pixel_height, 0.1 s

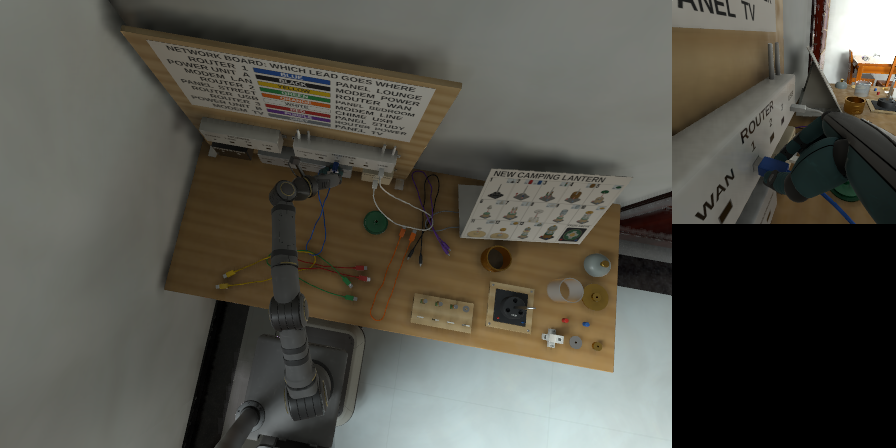R 10 1152 399, 20 68 70, 97 -6 -23, 3, tips 13 28 104, 13 50 105, 5 38 52. Base. Camera 1356, 1 98 19, 100 -1 0

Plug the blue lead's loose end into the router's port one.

R334165203500500500497t503521492i504476489m500500500 B500500500
